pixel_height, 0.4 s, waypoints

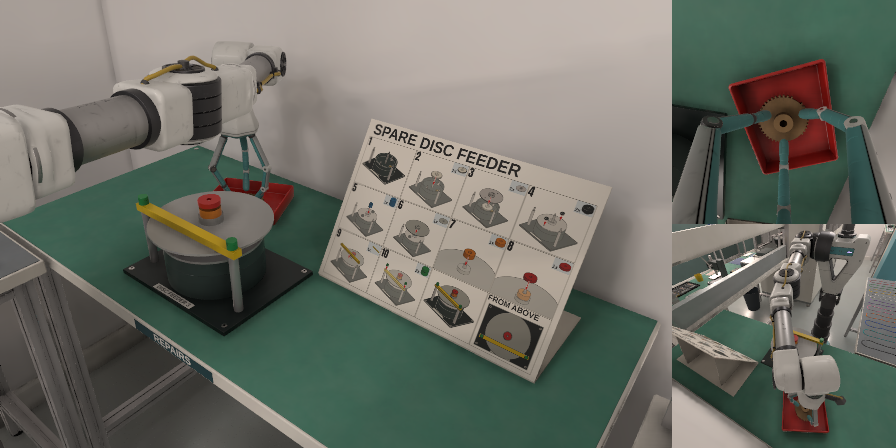R -202 591 1130, 0 100 0, 85 0 52, 50, tips 0 -29 200, 29 16 200, -28 16 200. Base. Camera 627, 0 51 86, 100 0 0

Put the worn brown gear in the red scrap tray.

R235162124500500500520t500488500i508504500m492504500 B500500500
